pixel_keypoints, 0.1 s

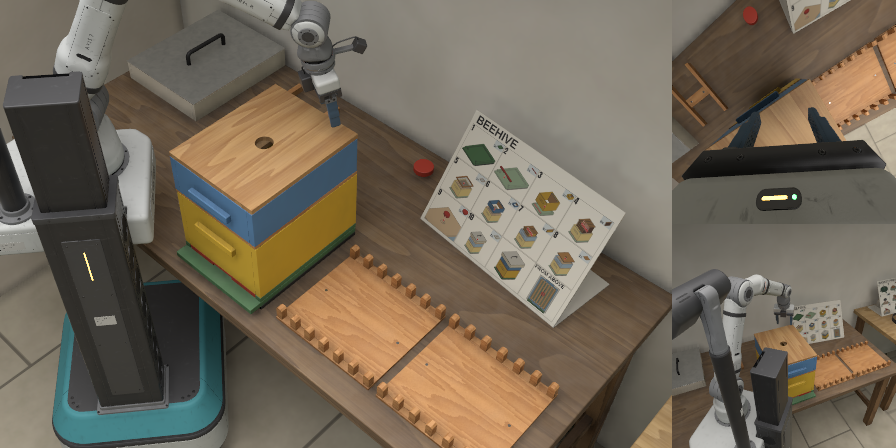R -14 -242 1861, 16 63 76, 30 71 -64, 68. Base. Camera 1552, 0 -68 -73

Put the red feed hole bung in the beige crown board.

R504258519507302518522340519
